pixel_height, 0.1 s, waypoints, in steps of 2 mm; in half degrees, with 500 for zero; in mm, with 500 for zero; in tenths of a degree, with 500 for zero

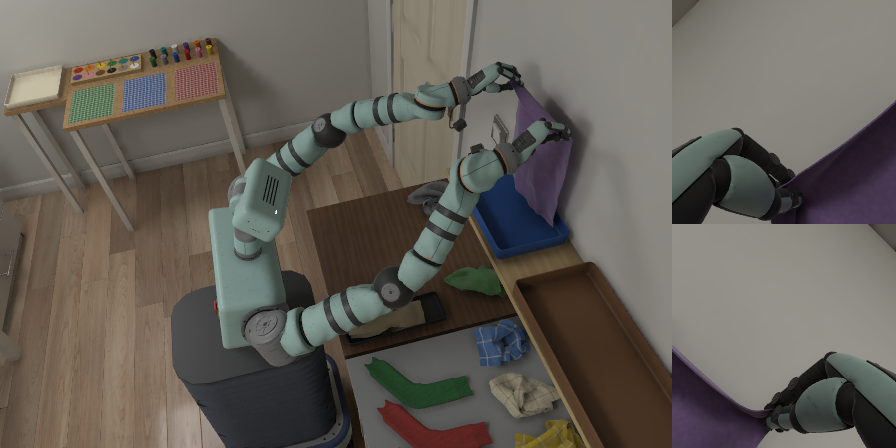R 389 780 855, 88 38 29, 37 -93 9, 0, tips 13 37 105, 19 42 106, 3 40 106. L 344 792 1052, 92 37 12, -37 93 -9, 0, tips 12 -35 105, 18 -40 105, 3 -38 105. Base. Camera 2262, -7 76 64, 100 9 0

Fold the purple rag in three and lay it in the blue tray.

R561134741500500501500t502524489i497484492m501491495 L517081735500500501500t503479491i498513493m502505497 B500500500
